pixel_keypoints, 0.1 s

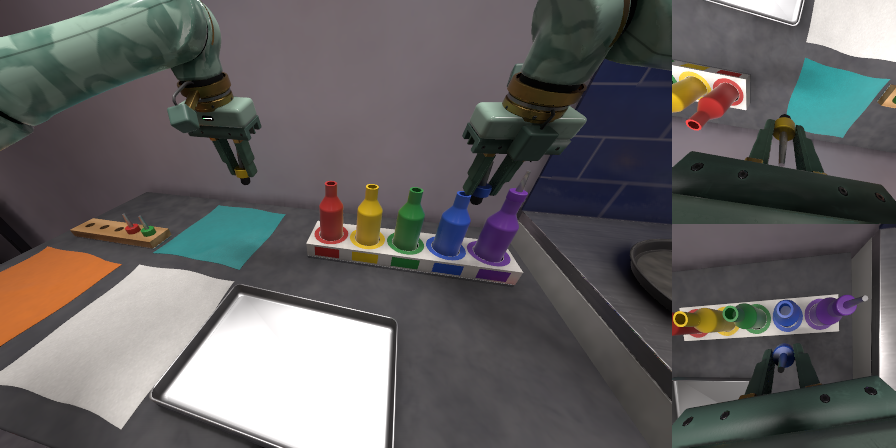R 237 -61 364, 1 64 77, 100 3 -4, 27. L -180 -107 432, 6 65 76, -97 -14 20, 27. Base. Camera 1234, 0 -83 -56

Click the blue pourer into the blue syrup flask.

R691329501637442499650442502 L377317501402415495411416507 B500489500
